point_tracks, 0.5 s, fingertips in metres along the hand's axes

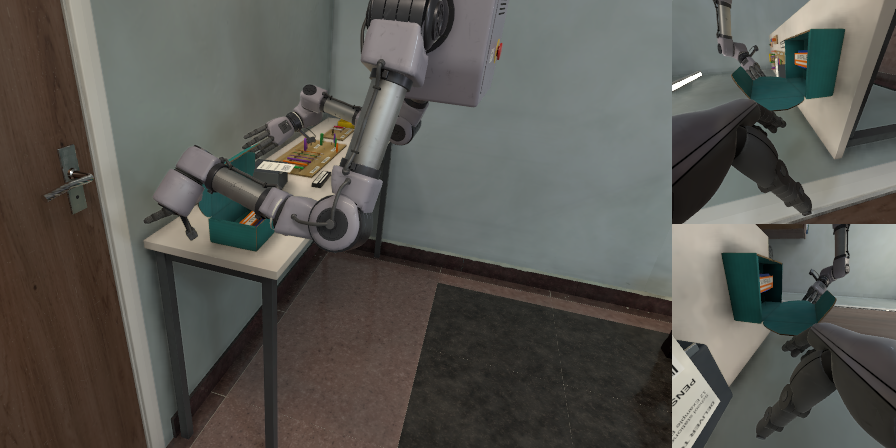R -253 -231 1467, -85 44 29, -12 37 -92, 96, tips 15 -12 123, 26 104 125, 5 106 125, -16 106 122, -40 102 103. L -388 -36 1070, -75 28 60, -45 46 -77, 96, tips 15 12 123, 26 -104 125, 5 -106 125, -16 -106 122, -39 -99 105. Base. Camera 624, 5 -89 -45
0: (286.5, 131.6, 1.433)
1: (260.4, 146.3, 1.521)
2: (250.2, 154.5, 1.414)
3 thumb: (0.015, -0.012, 0.123)
4 index: (0.026, 0.104, 0.125)
5 middle: (0.005, 0.106, 0.125)
6 ring: (-0.016, 0.106, 0.122)
7 little: (-0.040, 0.102, 0.103)
10: (197.0, 190.6, 0.997)
11: (148.7, 218.5, 1.025)
12: (185.3, 197.0, 1.114)
13 thumb: (0.015, 0.012, 0.123)
14 index: (0.026, -0.104, 0.125)
15 middle: (0.005, -0.106, 0.125)
16 ring: (-0.016, -0.106, 0.122)
17 little: (-0.039, -0.099, 0.105)
base: (0.000, 0.000, 0.000)

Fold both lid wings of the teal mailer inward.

0: (296.7, 135.9, 1.414)
1: (270.4, 150.4, 1.505)
2: (259.8, 158.9, 1.398)
4 index: (0.026, 0.105, 0.125)
7 little: (-0.040, 0.101, 0.104)
10: (216.5, 193.3, 1.002)
11: (167.5, 221.7, 1.027)
12: (201.3, 199.7, 1.117)
14 index: (0.026, -0.105, 0.125)
17 little: (-0.040, -0.102, 0.103)
